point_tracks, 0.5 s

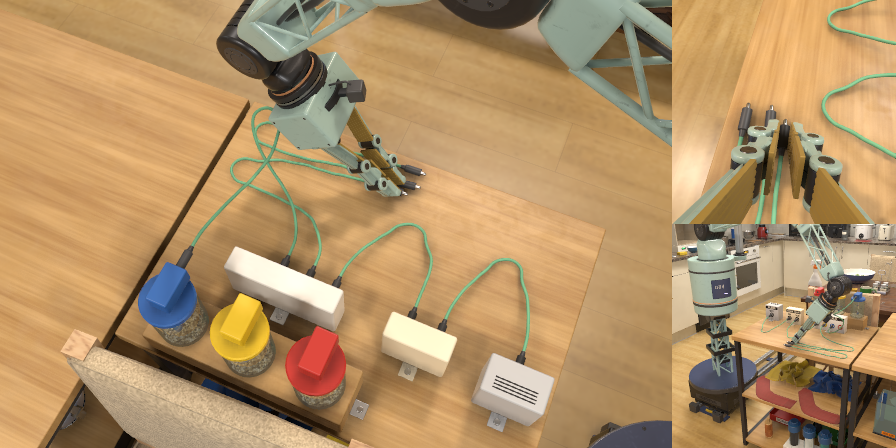R 86 -72 1157, 57 54 62, -37 84 -39, 11. Base. Camera 1795, -3 -44 -90
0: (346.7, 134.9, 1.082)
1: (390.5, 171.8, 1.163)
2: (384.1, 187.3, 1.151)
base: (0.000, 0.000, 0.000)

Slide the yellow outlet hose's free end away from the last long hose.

0: (348.0, 152.7, 1.069)
1: (393.2, 186.4, 1.152)
2: (384.7, 207.4, 1.135)
